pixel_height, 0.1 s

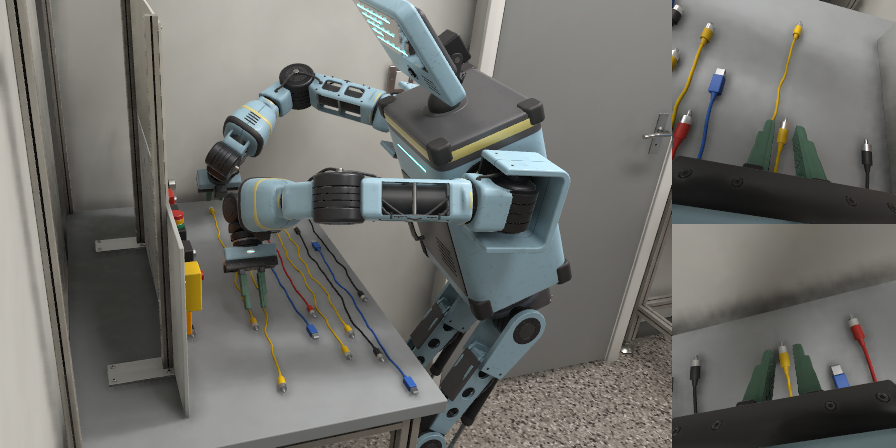R -285 790 1737, -21 77 61, 94 0 33, 23. L -116 795 1217, 20 77 -60, -95 0 -32, 23. Base. Camera 848, 3 44 90, 100 -7 0

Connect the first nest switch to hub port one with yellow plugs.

R212204030499501500500 L252312027500502500500
